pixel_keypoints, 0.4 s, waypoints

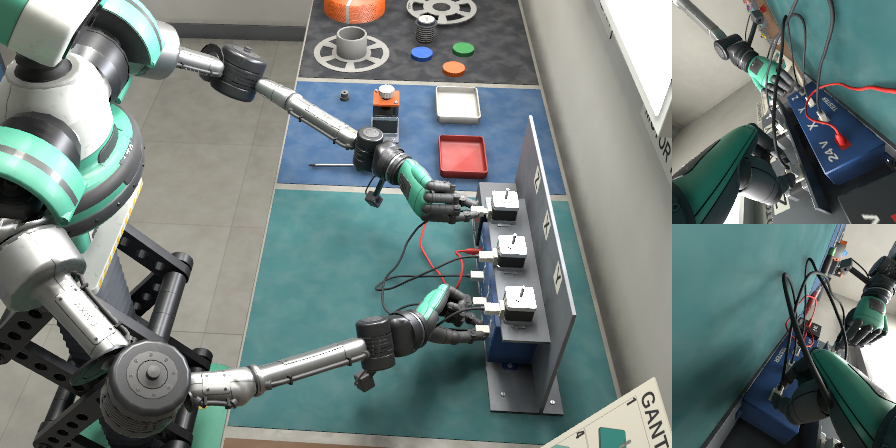R 228 170 1165, 93 27 25, -3 -61 79, 1, tips 18 38 124, 15 61 125, 6 45 63, -10 43 56, -22 42 51. L 233 -26 1247, 98 17 -5, 15 -64 75, 2, tips 15 -35 124, 16 -59 125, 7 -45 63, -10 -43 56, -22 -42 51. Base. Camera 1840, 0 -73 -68

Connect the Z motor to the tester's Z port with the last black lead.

R579629499646662500644651497t502537480i508462479m500499501r500499501l500500500 L572459502640472501640481504t505464481i507537478m500500501r500500500l500501501 B500500500
